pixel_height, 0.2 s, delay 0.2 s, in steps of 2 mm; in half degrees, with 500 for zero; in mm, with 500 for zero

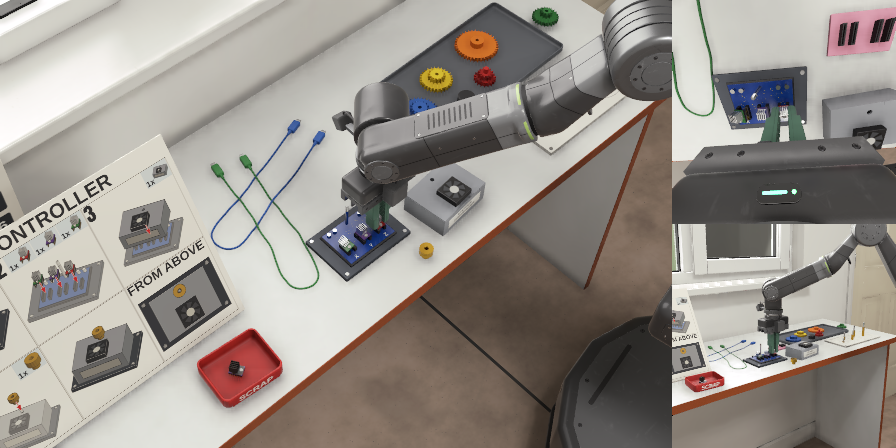R 61 1201 915, 1 100 0, 74 0 67, 11. Camera 1980, 0 80 60, 100 0 0

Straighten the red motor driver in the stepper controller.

R376218388500500501498
